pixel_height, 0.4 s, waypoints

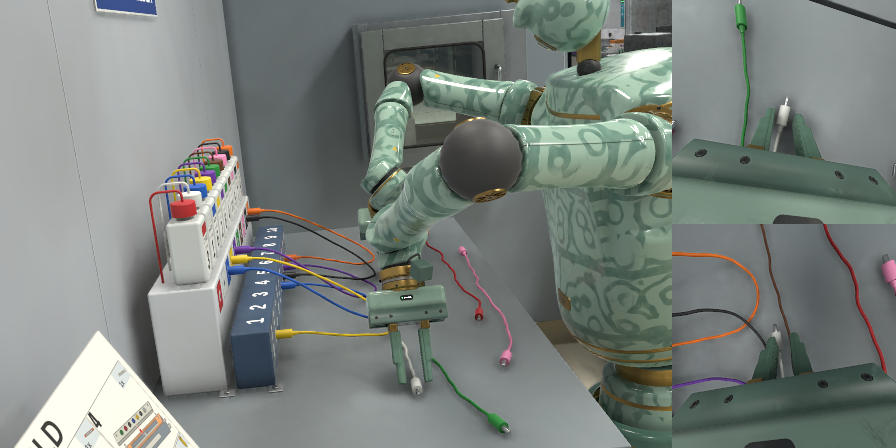R 67 467 1504, 0 86 50, 100 0 -1, 18. L 67 482 972, 2 87 -50, -100 0 -5, 26. Base. Camera 504, -2 25 97, 100 9 0

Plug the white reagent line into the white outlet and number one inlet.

R383257030500500500500 L414377015500500500500 B500500500
